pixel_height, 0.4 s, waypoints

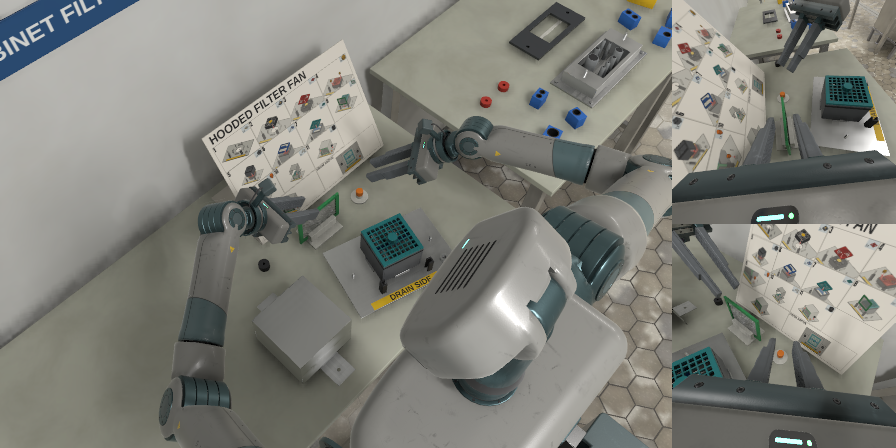R 81 1152 863, -75 64 17, 22 0 97, 31. L -74 1139 749, 55 64 53, 69 0 -72, 34. Camera 1273, -1 85 53, 100 1 0

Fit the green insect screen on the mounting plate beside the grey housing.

R374169120 L317207093499500500500
